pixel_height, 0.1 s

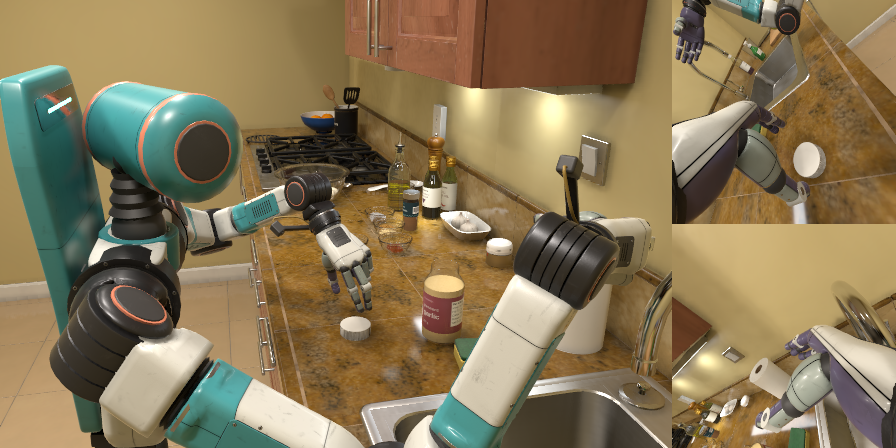R 314 250 682, -1 20 98, 99 11 -1, 93, tips 15 -10 122, 21 103 119, 4 105 123, -13 105 119, -28 101 98. L 20 506 994, 20 98 4, -50 7 86, 87, tips 15 4 122, 23 -98 121, 6 -99 123, -9 -32 79, -18 -32 71. Camera 587, 0 34 94, 100 1 0

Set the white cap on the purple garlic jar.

R585217337498507501500 L348295081500500500499t500501500i500500500m500500500r500500499l501500500
